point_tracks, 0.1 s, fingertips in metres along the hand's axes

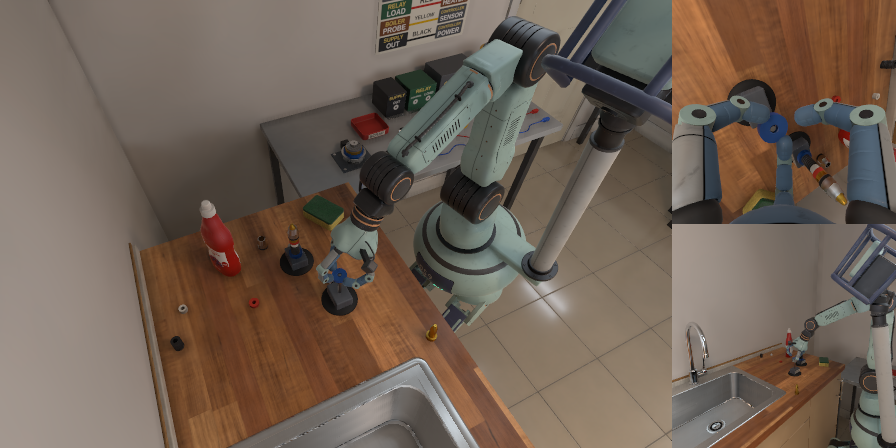R -3 114 865, -37 79 49, -89 -45 4, 32, tips 0 -24 132, 18 10 131, -23 14 133. Base. Camera 834, 0 -65 -76
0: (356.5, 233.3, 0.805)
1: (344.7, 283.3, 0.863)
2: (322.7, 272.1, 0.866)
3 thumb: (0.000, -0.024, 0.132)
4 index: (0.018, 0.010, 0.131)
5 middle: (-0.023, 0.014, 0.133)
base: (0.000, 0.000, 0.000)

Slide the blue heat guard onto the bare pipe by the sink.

0: (356.2, 237.7, 0.816)
1: (341.4, 285.3, 0.874)
2: (326.0, 277.4, 0.876)
3 thumb: (0.000, -0.022, 0.131)
5 middle: (-0.020, 0.010, 0.131)
